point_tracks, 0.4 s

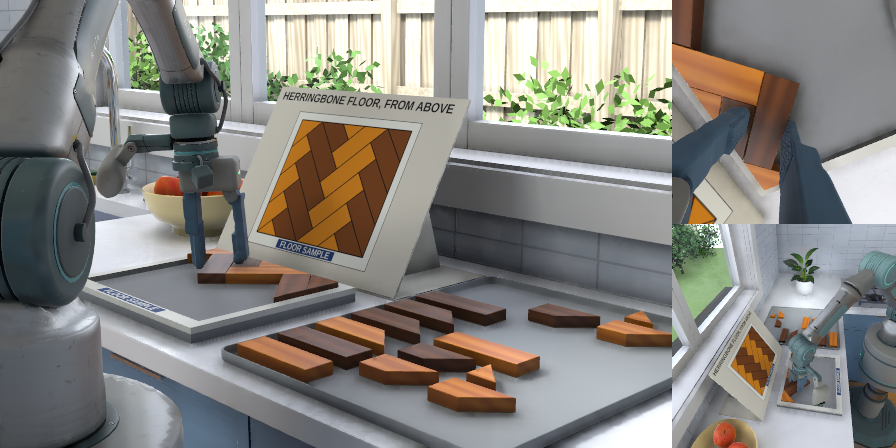R -192 51 1475, 6 98 19, -100 4 7, 44. Base. Camera 379, -1 -98 -20
0: (197.1, 176.5, 1.452)
1: (225.3, 256.8, 1.473)
2: (182.3, 258.6, 1.477)
base: (0.000, 0.000, 0.000)

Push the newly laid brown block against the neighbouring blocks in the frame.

0: (197.8, 174.0, 1.452)
1: (226.1, 254.3, 1.473)
2: (183.0, 256.1, 1.477)
